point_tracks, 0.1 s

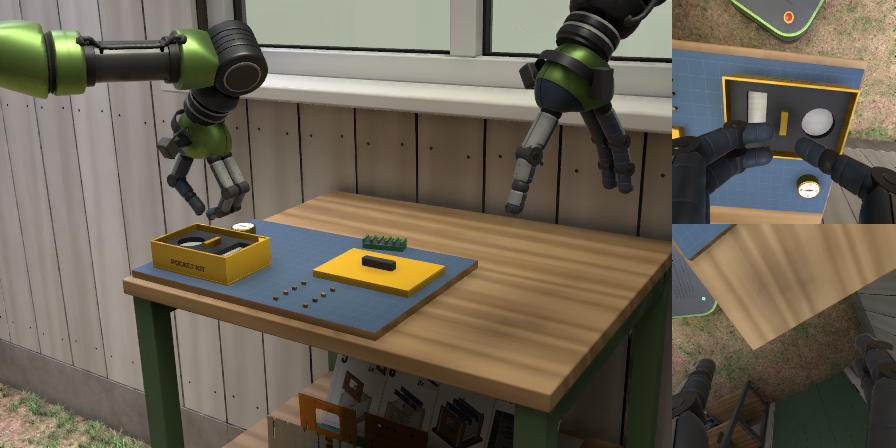R 251 -38 897, 3 95 31, 87 -18 46, 126, tips 0 -75 146, 12 74 147, -12 74 147. L -181 -13 1188, 4 95 31, -83 -14 55, 17, tips 0 18 131, 12 -16 132, -12 -16 132. Base. Camera 1237, -4 -95 -31
0: (573.8, 75.7, 0.860)
1: (515.5, 198.7, 0.864)
2: (616.3, 177.3, 0.931)
3: (0.000, -0.075, 0.146)
4: (0.012, 0.074, 0.147)
5: (-0.012, 0.074, 0.147)
10: (200.4, 131.2, 1.152)
11: (198.5, 212.1, 1.198)
12: (217.8, 215.7, 1.178)
13: (0.000, 0.018, 0.131)
14: (0.012, -0.016, 0.132)
15: (-0.012, -0.016, 0.132)
base: (0.000, 0.000, 0.000)

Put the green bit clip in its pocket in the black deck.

0: (574.0, 75.8, 0.860)
1: (515.5, 198.8, 0.864)
2: (616.3, 177.4, 0.931)
10: (200.5, 131.2, 1.152)
11: (180.4, 208.9, 1.218)
12: (237.3, 219.2, 1.158)
13: (0.000, 0.061, 0.148)
14: (0.012, -0.059, 0.148)
15: (-0.012, -0.059, 0.148)
